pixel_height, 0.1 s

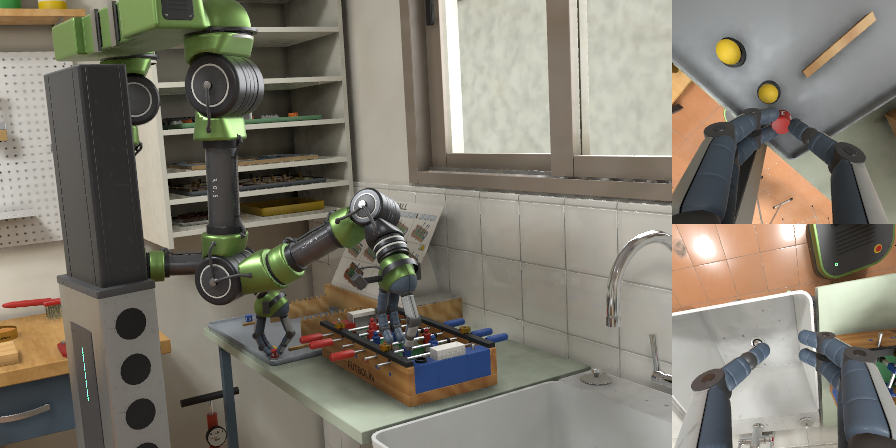R 90 391 1311, 0 100 0, -40 0 91, 31, tips 0 -24 145, 12 24 146, -12 24 146. L -194 561 1858, 0 100 0, 95 0 -30, 9, tips 0 13 144, 12 -14 146, -12 -14 147. Base. Camera 589, -1 13 99, 100 7 0

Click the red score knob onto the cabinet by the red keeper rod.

R400337197500500500501t500500500i500500500m500499500 L275338053500502500491t500473485i500523489m500525488 B500500500
